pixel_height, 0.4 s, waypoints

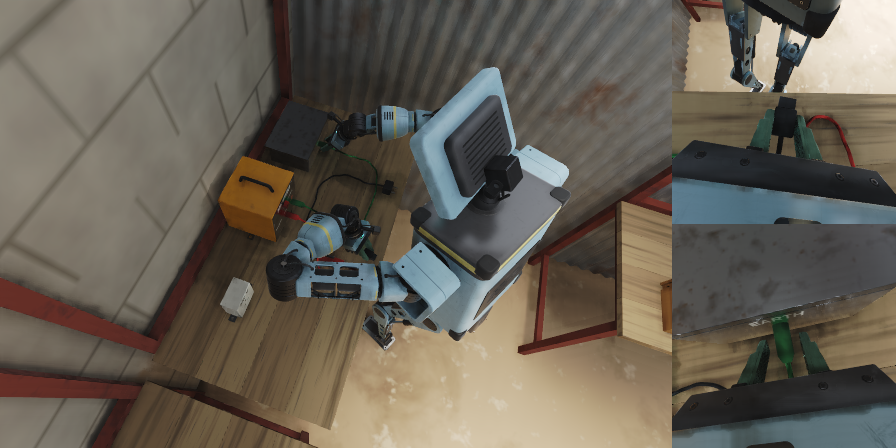R 41 1241 967, -53 83 19, 33 0 94, 43. L 194 1221 477, 47 84 -28, -52 0 -85, 27. Base. Camera 1302, 6 90 43, 100 -7 0

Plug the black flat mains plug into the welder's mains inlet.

R338132113500501501500 L368248136499552500473 B500500500
